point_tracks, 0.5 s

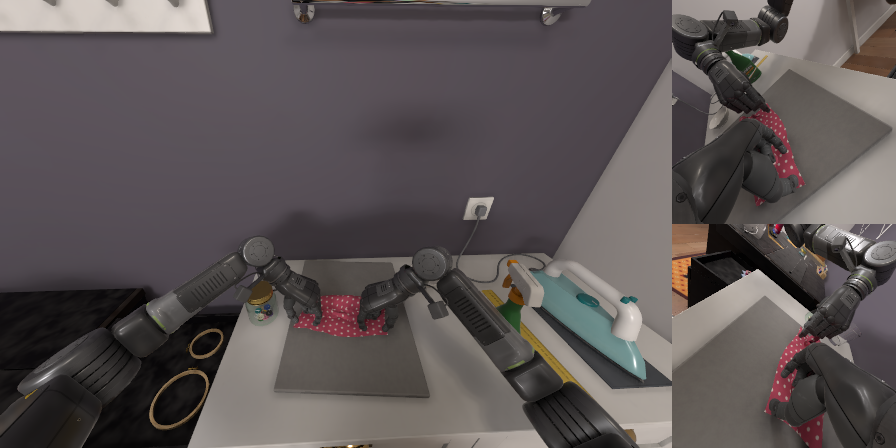R 96 255 554, -1 87 49, -100 -2 2, 21, tips 15 21 124, 15 72 126, 6 43 74, -10 40 66, -21 39 60. L -78 246 571, 1 87 49, -99 -7 15, 21, tips 15 -22 124, 15 -73 125, 6 -43 74, -10 -40 66, -21 -39 59. Base. Camera 745, 0 -87 -49
0: (378.8, 291.0, 0.495)
1: (382.1, 326.2, 0.553)
2: (365.4, 325.7, 0.554)
3: (0.015, 0.021, 0.124)
4: (0.015, 0.072, 0.126)
5: (0.006, 0.043, 0.074)
6: (-0.010, 0.040, 0.066)
7: (-0.021, 0.039, 0.060)
10: (300.3, 284.7, 0.512)
11: (296.6, 318.4, 0.574)
12: (312.3, 320.6, 0.568)
13: (0.015, -0.022, 0.124)
14: (0.015, -0.073, 0.125)
15: (0.006, -0.043, 0.074)
16: (-0.010, -0.040, 0.066)
17: (-0.021, -0.039, 0.059)
base: (0.000, 0.000, 0.000)

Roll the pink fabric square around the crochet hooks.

0: (378.3, 294.9, 0.502)
1: (381.6, 329.3, 0.561)
2: (365.0, 328.9, 0.561)
3: (0.016, 0.022, 0.124)
4: (0.015, 0.072, 0.125)
5: (0.007, 0.043, 0.074)
10: (301.0, 288.8, 0.519)
11: (297.3, 321.6, 0.581)
12: (312.8, 323.8, 0.575)
14: (0.015, -0.072, 0.125)
15: (0.006, -0.044, 0.073)
16: (-0.010, -0.040, 0.065)
17: (-0.021, -0.040, 0.058)
